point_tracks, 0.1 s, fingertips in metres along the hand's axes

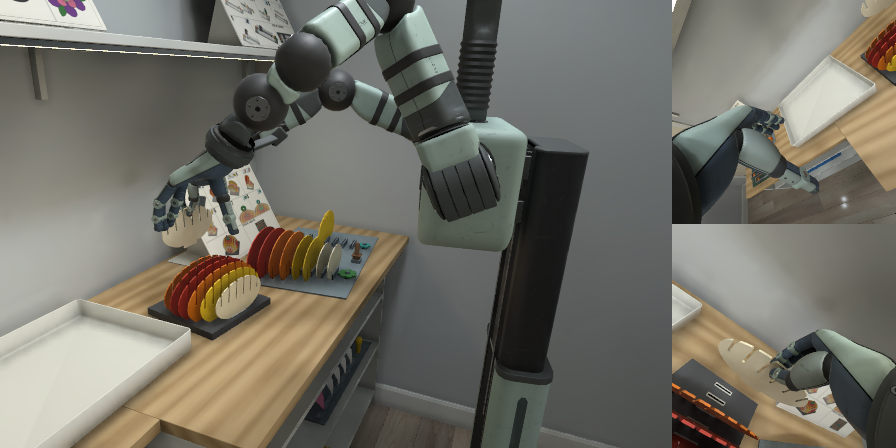R -373 -31 1191, -15 95 26, -83 -26 49, 0, tips 12 34 104, 19 45 105, 5 45 104, -9 37 47. L -194 1 679, -4 95 31, 98 10 -16, 81, tips 13 10 103, 18 -89 104, 3 -89 105, -11 -90 102. Base. Camera 607, 4 -95 -31
0: (189.5, 163.5, 1.160)
1: (189.0, 211.7, 1.186)
2: (183.6, 209.7, 1.196)
3 thumb: (0.012, 0.034, 0.104)
4 index: (0.019, 0.045, 0.105)
5 middle: (0.005, 0.045, 0.104)
6 ring: (-0.009, 0.037, 0.047)
10: (194.8, 139.6, 0.641)
11: (232.4, 227.3, 0.671)
12: (166.4, 220.5, 0.687)
13 thumb: (0.013, 0.010, 0.103)
14 index: (0.018, -0.089, 0.104)
15 middle: (0.003, -0.089, 0.105)
16 ring: (-0.011, -0.090, 0.102)
base: (0.000, 0.000, 0.000)

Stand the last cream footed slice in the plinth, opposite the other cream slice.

0: (183.3, 179.2, 1.158)
1: (182.7, 227.1, 1.184)
2: (177.4, 225.0, 1.194)
3 thumb: (0.014, 0.046, 0.099)
4 index: (0.018, 0.037, 0.102)
5 middle: (0.005, 0.039, 0.101)
10: (194.8, 139.7, 0.641)
11: (232.3, 227.4, 0.671)
12: (166.3, 220.6, 0.687)
